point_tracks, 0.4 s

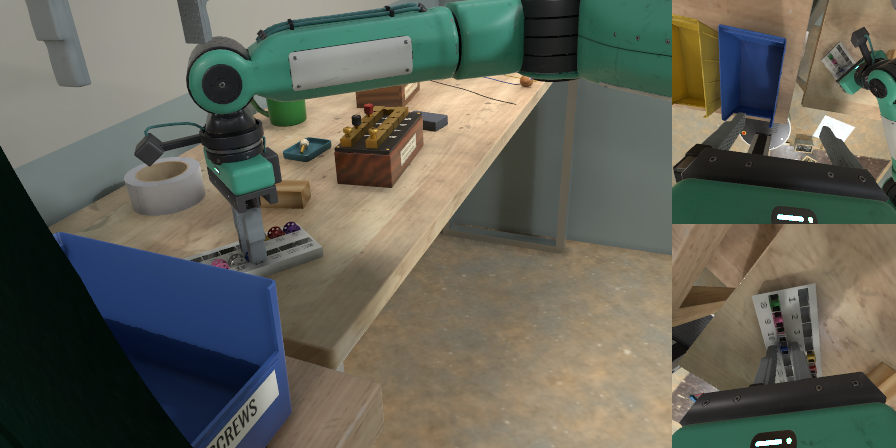R -101 27 746, 9 88 46, -45 -37 81, 22. L -135 -124 425, 10 88 46, 47 -45 76, 110. Camera 389, -10 -88 -46
0: (234.6, 152.5, 0.691)
1: (257.4, 252.4, 0.729)
2: (245.7, 238.5, 0.763)
10: (90.0, -160.3, 0.370)
11: (199.2, 24.2, 0.474)
12: (62.4, 67.3, 0.375)

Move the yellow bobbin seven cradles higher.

0: (233.5, 133.6, 0.698)
1: (257.3, 233.5, 0.735)
2: (245.7, 220.8, 0.770)
10: (89.8, -160.3, 0.369)
11: (199.1, 24.2, 0.474)
12: (62.3, 67.5, 0.375)
